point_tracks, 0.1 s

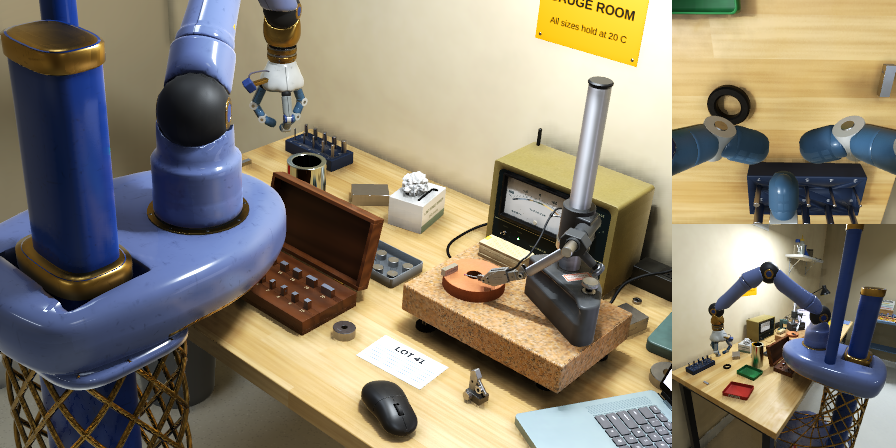R -114 -202 2046, -3 88 48, -28 -47 84, 21, tips 0 -18 132, 16 9 133, -16 9 132. Base. Camera 942, 3 -87 -48
0: (280.8, 71.6, 1.988)
1: (282.7, 130.2, 2.029)
2: (278.1, 122.5, 2.063)
3: (0.000, -0.018, 0.132)
4: (0.016, 0.009, 0.133)
5: (-0.016, 0.009, 0.132)
base: (0.000, 0.000, 0.000)

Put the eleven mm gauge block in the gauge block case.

0: (263.8, 74.4, 2.023)
1: (266.1, 131.9, 2.063)
2: (261.7, 124.1, 2.098)
4: (0.017, 0.009, 0.132)
5: (-0.017, 0.009, 0.132)
